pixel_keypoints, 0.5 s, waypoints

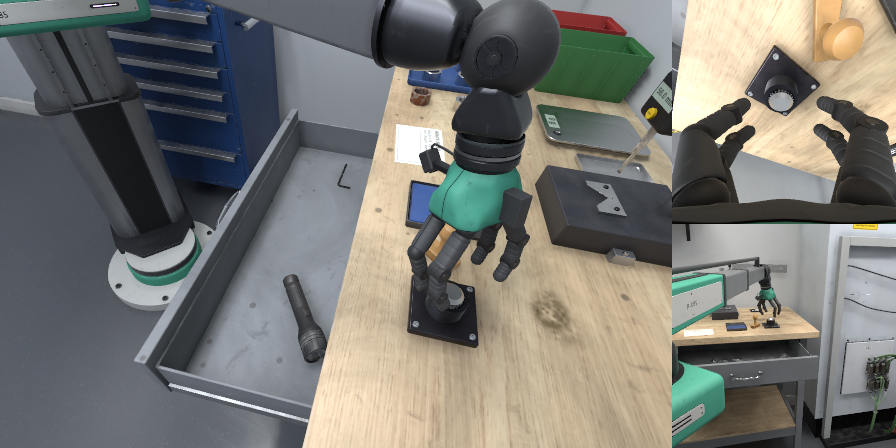R 153 63 414, 6 83 56, 89 -29 35, 73, tips 18 -45 147, 18 45 147, -18 45 147, -18 -45 146. Camera 571, 6 -68 -73

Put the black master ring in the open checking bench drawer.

R642452524595600519654559522t500500500i500500500m500500500r500500500
